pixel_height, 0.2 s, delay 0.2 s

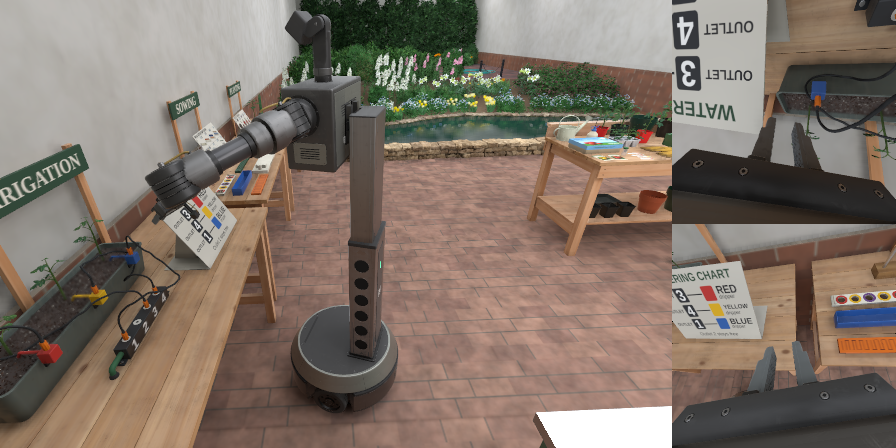R -386 508 1729, -71 69 -16, -22 0 98, 24. L -665 570 1108, -70 67 23, -32 -1 -95, 24. Base. Camera 831, -1 48 88, 100 3 0

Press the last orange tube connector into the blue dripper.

R263149323 L167208284500500500500 B500500500
